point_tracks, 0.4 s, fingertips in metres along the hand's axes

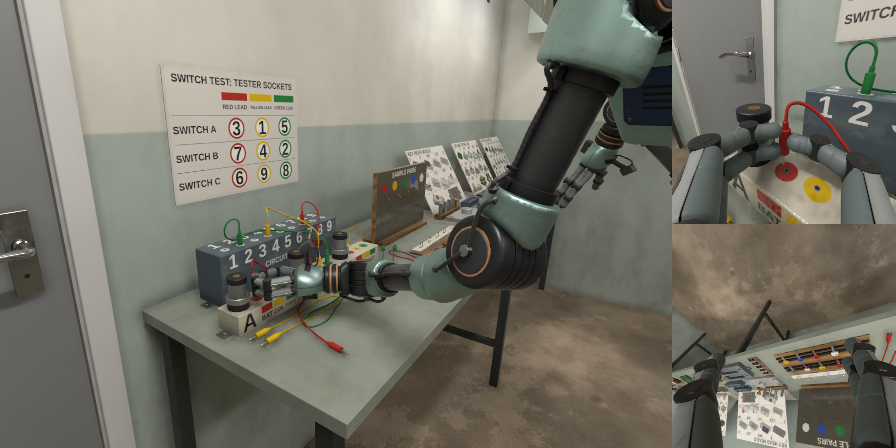R 638 -83 1015, -3 74 68, -87 30 -38, 126, tips 0 -75 146, 12 74 147, -12 74 147. L -171 116 797, -100 2 5, 4 -25 97, 5, tips 0 12 130, 12 -10 131, -12 -10 131. Base. Camera 420, 1 -96 -28
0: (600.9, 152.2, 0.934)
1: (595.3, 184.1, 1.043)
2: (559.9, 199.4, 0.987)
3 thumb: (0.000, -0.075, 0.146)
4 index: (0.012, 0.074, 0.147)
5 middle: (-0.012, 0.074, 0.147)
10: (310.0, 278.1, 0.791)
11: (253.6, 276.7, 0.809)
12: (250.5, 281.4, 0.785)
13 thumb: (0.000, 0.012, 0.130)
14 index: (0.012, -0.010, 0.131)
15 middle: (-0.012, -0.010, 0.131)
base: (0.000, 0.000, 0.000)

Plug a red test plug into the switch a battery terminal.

0: (600.8, 152.2, 0.934)
1: (595.3, 184.1, 1.043)
2: (559.8, 199.4, 0.987)
10: (311.1, 280.6, 0.796)
11: (254.6, 278.2, 0.811)
12: (252.2, 282.1, 0.792)
13 thumb: (0.000, -0.005, 0.118)
14 index: (0.012, 0.004, 0.123)
15 middle: (-0.012, 0.004, 0.123)
